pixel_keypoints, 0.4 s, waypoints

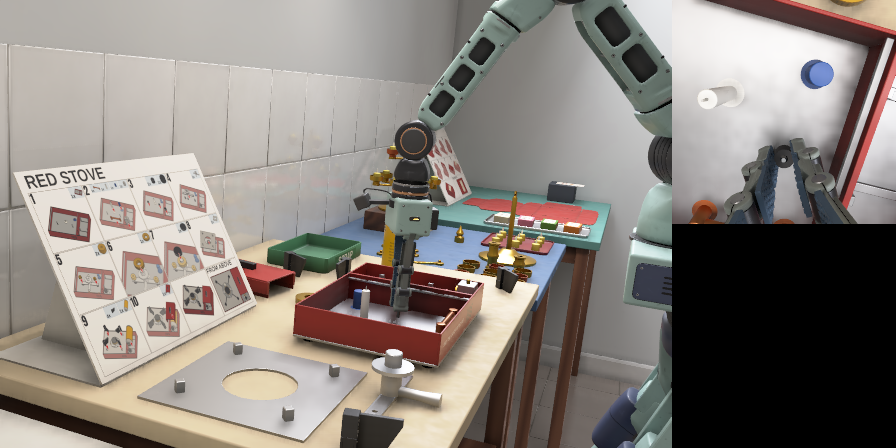R 113 131 1286, -8 98 19, -14 -20 97, 16. Base. Camera 1236, 8 -98 -19

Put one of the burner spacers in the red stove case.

R569518501563620504560613498 B500500500
